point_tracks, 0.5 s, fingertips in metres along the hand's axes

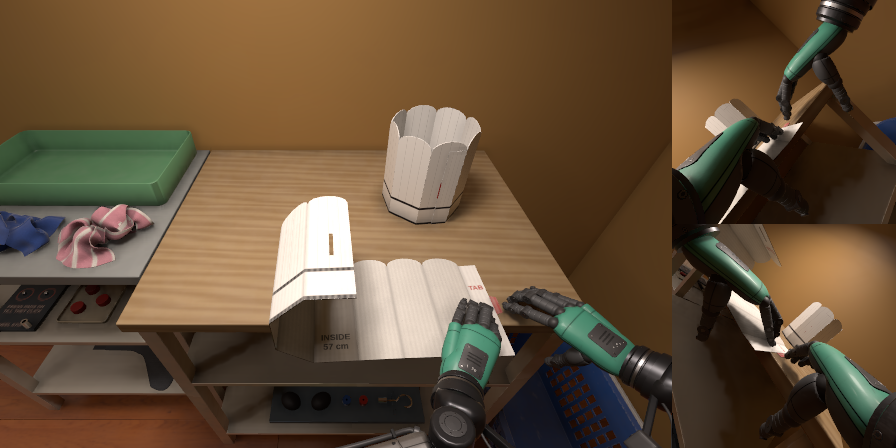R 342 190 580, -23 26 94, -55 -83 10, 96, tips 15 -12 123, 21 105 124, 4 106 126, -13 107 122, -28 105 102. L 234 208 575, 20 19 96, -48 87 -7, 96, tips 15 12 123, 21 -105 124, 4 -106 125, -13 -107 122, -28 -104 102. Base. Head 0 36. Camera 1318, 0 -74 -67
0: (595.9, 335.7, 0.468)
1: (550.1, 360.3, 0.575)
2: (509.9, 303.4, 0.586)
3 thumb: (0.015, -0.012, 0.123)
4 index: (0.021, 0.105, 0.124)
5 middle: (0.004, 0.106, 0.126)
6 ring: (-0.013, 0.107, 0.122)
7 little: (-0.028, 0.105, 0.102)
10: (486.2, 356.4, 0.459)
11: (454.9, 373.4, 0.570)
12: (484.9, 313.2, 0.579)
13 thumb: (0.015, 0.012, 0.123)
14 index: (0.021, -0.105, 0.124)
15 middle: (0.004, -0.106, 0.125)
16 ring: (-0.013, -0.107, 0.122)
17 little: (-0.028, -0.104, 0.102)
base: (0.000, 0.000, 0.000)
head: (-0.001, 0.628)

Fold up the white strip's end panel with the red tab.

0: (590.0, 334.8, 0.465)
1: (545.1, 359.7, 0.572)
2: (504.8, 302.5, 0.583)
4 index: (0.021, 0.106, 0.124)
10: (484.6, 358.5, 0.465)
11: (453.5, 375.4, 0.575)
12: (483.3, 315.7, 0.584)
13 thumb: (0.015, 0.013, 0.123)
14 index: (0.022, -0.106, 0.124)
